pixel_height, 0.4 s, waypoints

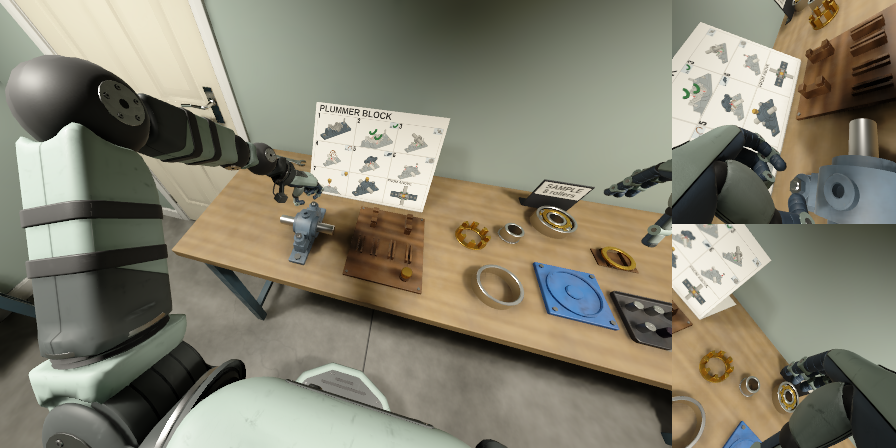R 441 253 219, 0 100 0, 25 0 97, 81, tips 13 -10 103, 18 89 104, 3 90 105, -11 90 102. L -79 479 462, 0 100 -1, -85 0 -53, 16, tips 14 -18 91, 14 -57 92, 5 -37 62, -8 -34 55. Base. Head 14 52. Camera 597, 0 79 62, 100 0 0

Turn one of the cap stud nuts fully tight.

R631212343 L311198103499516500497t500497500i500500499m500501500r500500500 B500500500
